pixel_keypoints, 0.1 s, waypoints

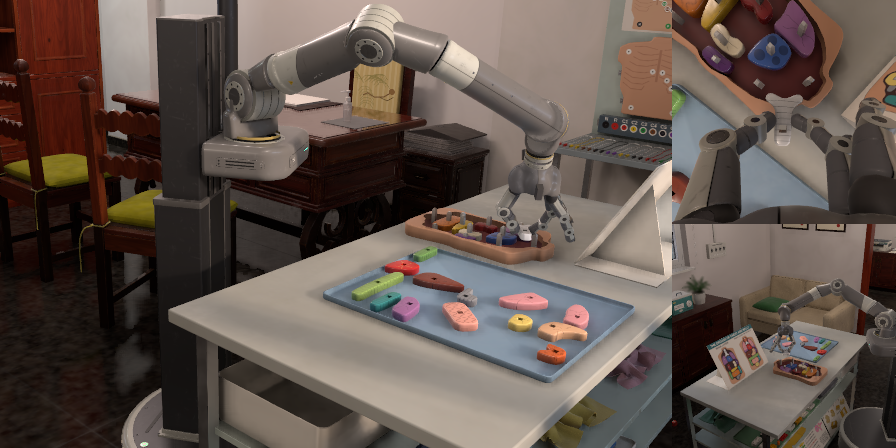R 436 4 1759, 0 79 62, 100 3 -3, 19, tips 0 -23 176, 30 105 172, 0 19 178, -30 98 175. Base. Camera 1450, 4 -95 -31

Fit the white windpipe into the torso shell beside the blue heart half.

R701437511683500509693499512t500513495i500504497m500480492r500500500 B500500500
